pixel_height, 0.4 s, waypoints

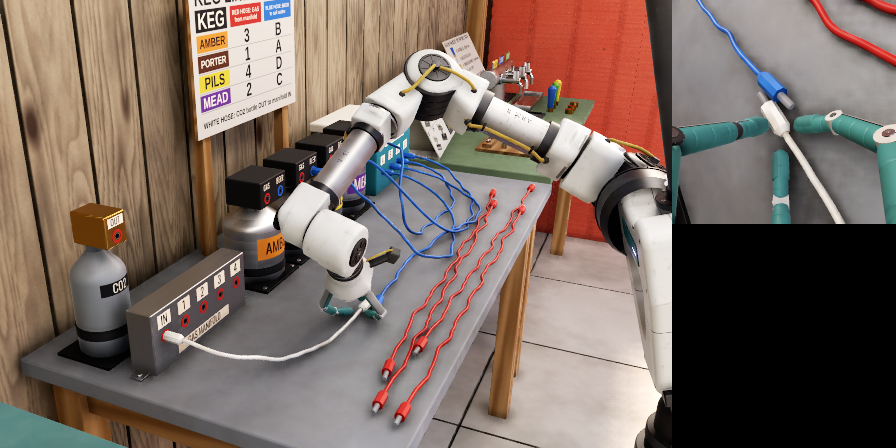R 46 629 1141, 14 74 65, -16 67 -73, 27, tips 0 -22 199, 17 7 198, -17 7 198. Base. Camera 643, 0 37 93, 100 0 0

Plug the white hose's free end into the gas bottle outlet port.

R358308011500500500486t500500500i476490491m524490491 B500500500
